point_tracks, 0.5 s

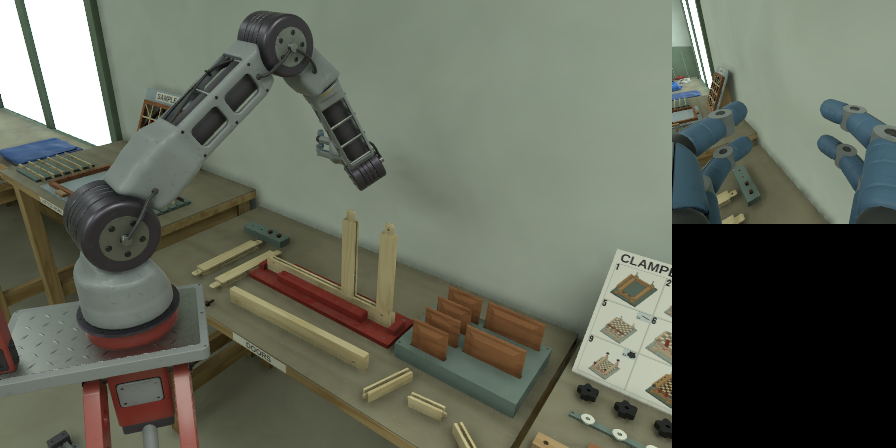R -1 -237 1389, -28 -44 86, 96 -13 25, 64, tips 19 -40 147, 18 40 146, -18 40 146, -18 -39 147. Base. Camera 872, 1 -89 -45
0: (347.5, 151.3, 1.286)
1: (319.9, 139.0, 1.378)
2: (348.9, 136.4, 1.399)
3: (0.019, -0.040, 0.147)
4: (0.018, 0.040, 0.146)
5: (-0.018, 0.040, 0.146)
6: (-0.018, -0.039, 0.147)
base: (0.000, 0.000, 0.000)

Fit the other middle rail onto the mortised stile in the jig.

0: (347.6, 151.3, 1.286)
1: (319.9, 139.0, 1.378)
2: (349.0, 136.4, 1.399)
6: (-0.018, -0.040, 0.147)
base: (-0.066, -0.046, 0.139)
